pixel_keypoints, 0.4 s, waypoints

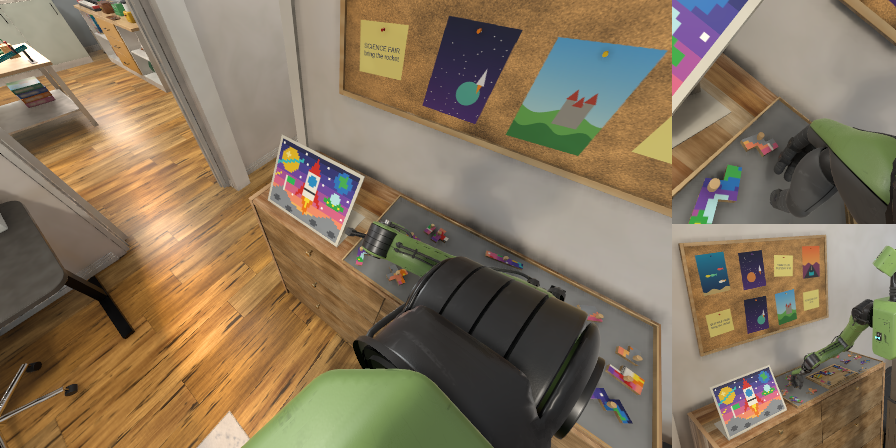R 155 70 769, 4 58 81, 56 -69 46, 18, tips 15 30 124, 24 63 125, 7 63 125, -10 40 66. Base. Head -40 52. Camera 714, 0 -61 -79

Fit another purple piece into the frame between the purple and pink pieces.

R554500497545541495553524501t500499500i500500500m500500500r500500500 B508500531
